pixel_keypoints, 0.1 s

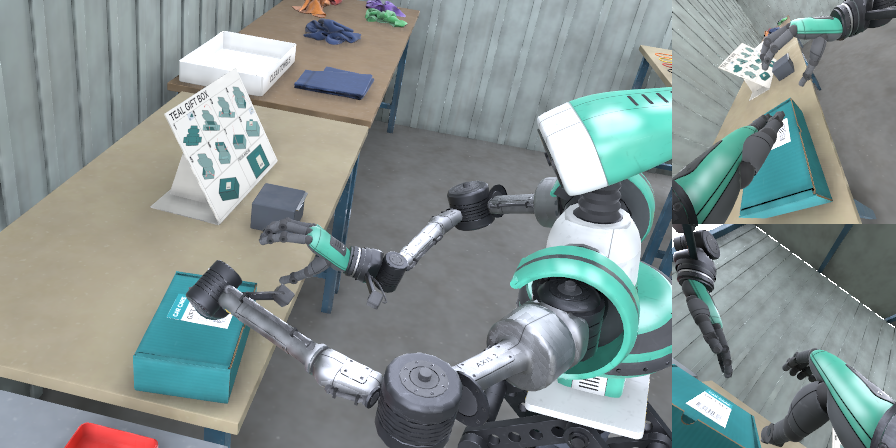R -113 67 1283, -94 26 20, -33 -81 -48, 84, tips 15 -3 124, 21 96 125, 4 96 125, -12 97 122, -27 96 107. L -193 192 1150, -13 82 55, 11 57 -82, 28, tips 56 -104 74, 26 -144 96, 3 -150 105, -18 -141 102, -40 -123 85. Base. Camera 1683, 12 -86 -50

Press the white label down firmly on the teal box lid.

R499528500449582499431521501t500501500i500499500m500499500r500500500l500499500 L399597457396699457397664462t500500500i500500500m501497497r500496495l500500500 B500500500
